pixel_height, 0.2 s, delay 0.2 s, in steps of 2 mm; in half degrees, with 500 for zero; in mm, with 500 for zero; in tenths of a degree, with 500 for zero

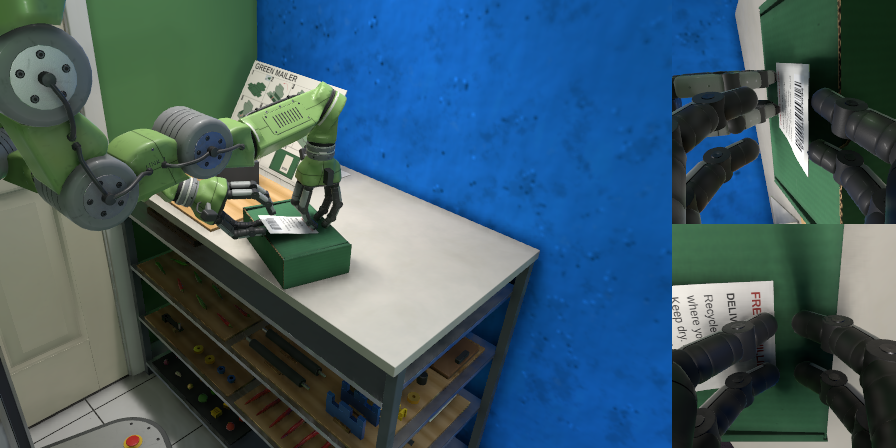R -11 550 995, -2 100 -1, 88 2 47, 8, tips 18 -11 146, 18 13 148, -18 14 148, -18 -11 146. L -119 524 947, 89 41 22, -39 91 -10, 32, tips 19 24 146, 18 -24 146, -18 -24 146, -18 24 146. Base. Camera 1459, 3 49 87, 100 -6 0

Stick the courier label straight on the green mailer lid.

R316212462499500501501i500500500m500498500r500500500 L265216467500500500501t500500500i500500500m500500500r500500501 B500500500
